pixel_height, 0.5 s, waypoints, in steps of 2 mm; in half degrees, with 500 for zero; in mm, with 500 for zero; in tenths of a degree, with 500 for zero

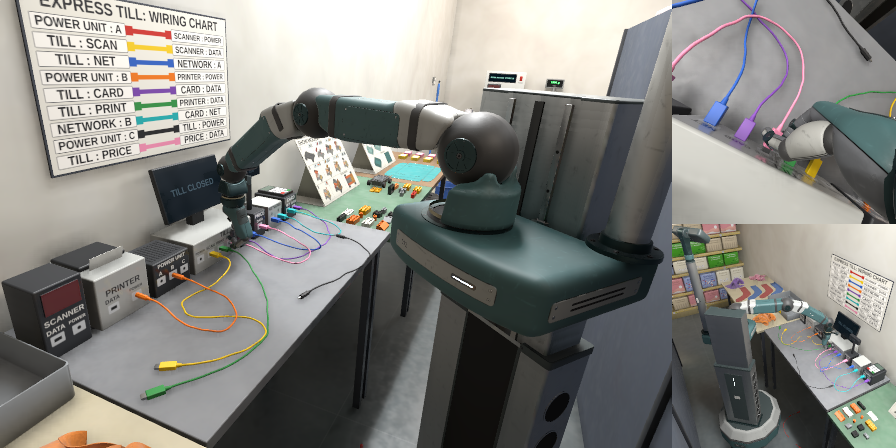R -282 496 1096, -51 78 35, 65 62 -44, 0, tips 47 52 114, 20 54 123, 5 37 70. Base. Camera 1343, 2 36 93, 100 -5 0

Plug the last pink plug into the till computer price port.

R228243423500500500500t493501502i501496498m500500500 B500500500
